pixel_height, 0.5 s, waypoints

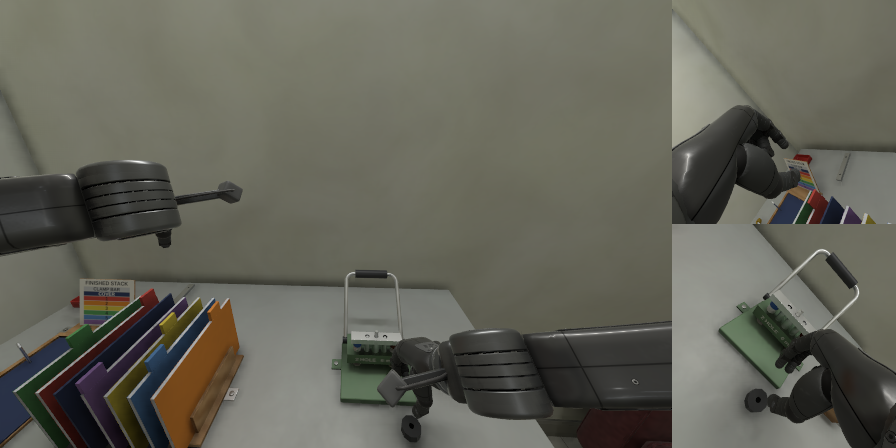R 127 415 261, 0 100 0, -19 0 98, 36, tips 15 22 125, 24 72 126, 6 74 126, -10 41 58, -22 41 53. L -323 158 383, -37 82 43, 53 57 -63, 18, tips 15 -24 125, 15 -69 126, 6 -44 74, -10 -40 66, -22 -39 60. Base. Camera 489, 0 35 94, 100 0 0

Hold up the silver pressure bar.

R382327132500526500499t501500500i500499500m500498500r500500505l500499505 L161231330500500500500t500500500i499499500m500500500r500500500l500500500 B500500500
